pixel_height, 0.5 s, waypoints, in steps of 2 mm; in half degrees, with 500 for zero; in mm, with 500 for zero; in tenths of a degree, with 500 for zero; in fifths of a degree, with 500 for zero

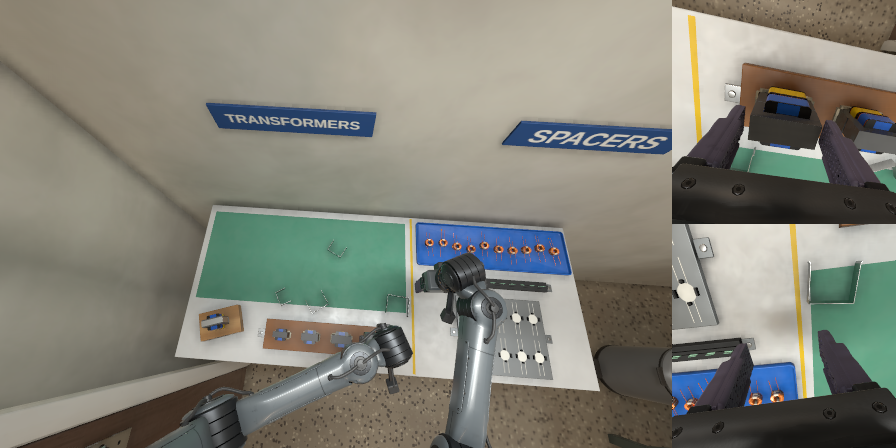R 270 812 123, 0 100 0, -100 0 0, 69. L 117 860 -20, 0 100 1, -100 0 7, 78. Base. Head 0 69. Camera 1733, 0 93 36, 100 0 0

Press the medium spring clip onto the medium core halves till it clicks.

R431287461 L376335456506480494500 B500500500
